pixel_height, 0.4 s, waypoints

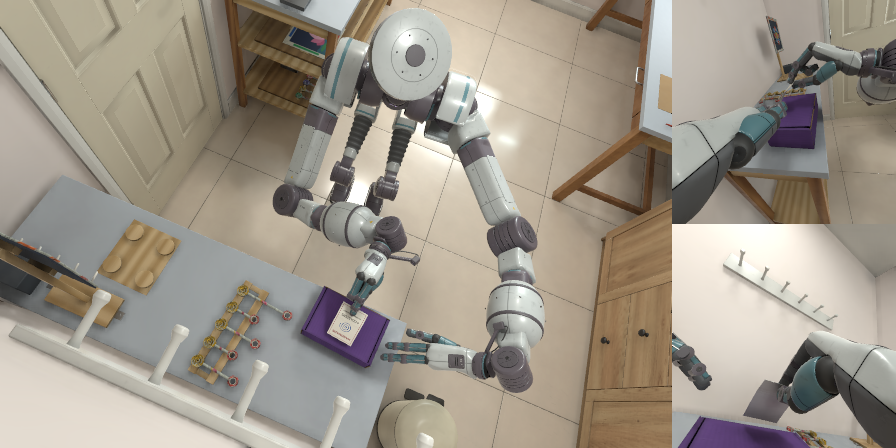R 186 1117 238, -37 48 -80, -42 -85 -31, 0, tips 21 52 152, 25 68 154, 9 56 78. L 398 1184 147, -14 95 27, 99 13 8, 35, tips 72 -128 91, 37 -177 120, 6 -190 126. Base. Camera 1285, 11 91 40, 99 -12 0

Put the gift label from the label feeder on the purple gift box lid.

R356306109500498500500t502508498i501493498m500500500 L424347102500500500499t501500500i500501501m500500500 B500500500
